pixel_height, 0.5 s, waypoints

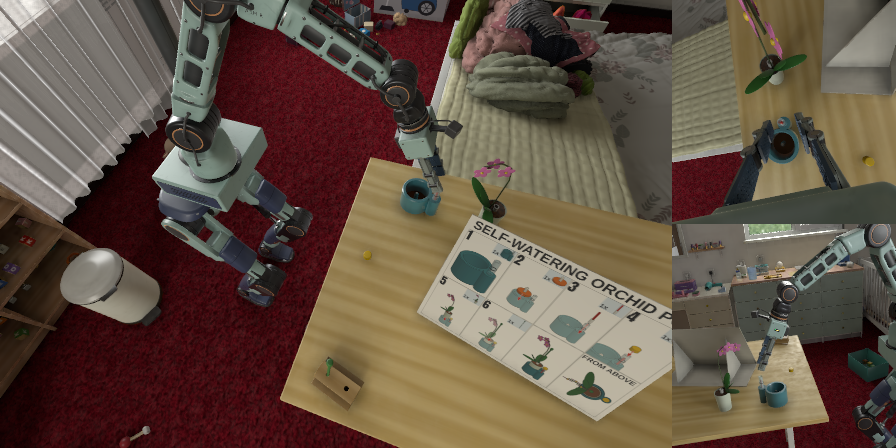R 217 682 513, 42 90 -11, -27 1 -96, 40. Base. Camera 852, -4 87 49, 100 5 0

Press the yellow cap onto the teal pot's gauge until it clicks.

R392206151500512503500 B500500500
